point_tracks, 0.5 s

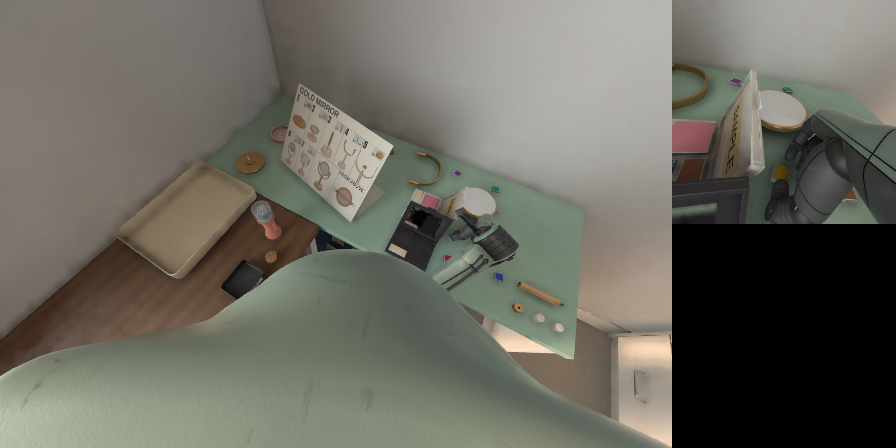R 437 25 789, -16 22 96, 86 -44 25, 17, tips 22 31 128, 23 82 130, 8 52 89, -13 48 79. Base. Camera 719, 0 -48 -88
0: (487.9, 222.6, 0.673)
1: (456.1, 232.7, 0.784)
2: (463.9, 227.8, 0.793)
3: (0.022, 0.031, 0.128)
4: (0.023, 0.082, 0.130)
5: (0.008, 0.052, 0.089)
6: (-0.013, 0.048, 0.079)
base: (0.000, 0.000, 0.000)

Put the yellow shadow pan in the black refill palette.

0: (485.8, 223.4, 0.684)
1: (455.0, 233.1, 0.795)
2: (462.2, 228.6, 0.804)
3: (0.023, 0.033, 0.129)
4: (0.023, 0.079, 0.131)
6: (-0.013, 0.049, 0.080)
